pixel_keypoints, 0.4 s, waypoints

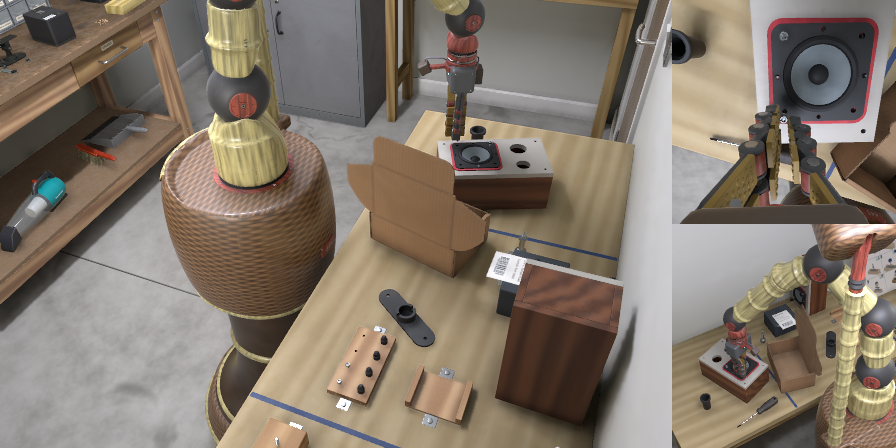R 283 -220 1403, 6 75 66, -2 66 -75, 7. Base. Camera 935, -7 -75 -66

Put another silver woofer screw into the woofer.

R621297503617362501618368505 B500500500
